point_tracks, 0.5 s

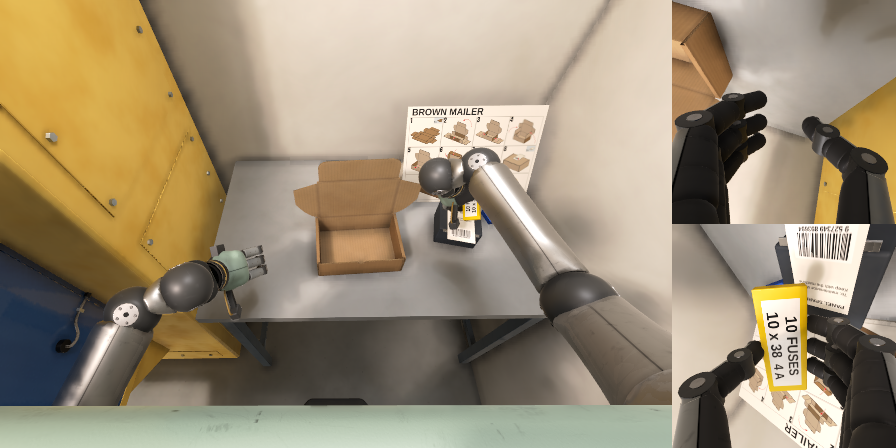R 357 -67 805, 63 13 77, -78 6 63, 37, tips 0 -27 145, 23 27 146, 0 27 146, -23 27 146. L -210 89 712, 11 -5 99, -97 22 12, 33, tips 0 27 145, 23 -24 146, 0 -24 146, -23 -25 147. Base. Head 0 54. Camera 1643, 0 -58 -81
0: (454.6, 187.7, 0.713)
1: (480.9, 196.6, 0.787)
2: (458.3, 199.0, 0.823)
3: (0.000, -0.027, 0.145)
4: (0.023, 0.027, 0.146)
5: (0.000, 0.027, 0.146)
6: (-0.023, 0.027, 0.146)
10: (220.9, 271.3, 0.593)
11: (235.2, 263.1, 0.715)
12: (256.1, 258.6, 0.709)
13: (0.000, 0.027, 0.145)
14: (0.023, -0.024, 0.146)
15: (0.000, -0.024, 0.146)
16: (-0.023, -0.025, 0.147)
base: (0.000, 0.000, 0.000)
head: (-0.002, 0.949)

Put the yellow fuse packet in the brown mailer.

0: (404.8, 211.8, 0.683)
1: (420.6, 218.1, 0.785)
2: (404.1, 218.3, 0.801)
3: (0.000, -0.015, 0.141)
4: (0.023, 0.020, 0.144)
5: (0.000, 0.020, 0.145)
6: (-0.023, 0.020, 0.145)
10: (221.1, 271.5, 0.592)
11: (235.2, 263.3, 0.715)
12: (256.3, 258.8, 0.708)
15: (0.000, -0.023, 0.146)
head: (-0.004, 0.950)
